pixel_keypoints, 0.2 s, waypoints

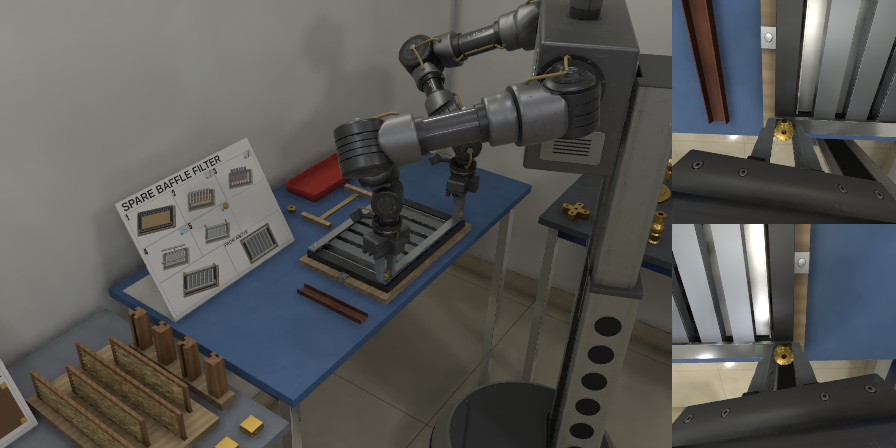R 328 -32 1955, 1 84 54, 44 -49 75, 23. L 117 116 1730, 1 84 54, 75 -37 55, 24. Base. Camera 1949, -1 -84 -54

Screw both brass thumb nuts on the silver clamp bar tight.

R624422500618483506624479494 L549508500552571493544572506
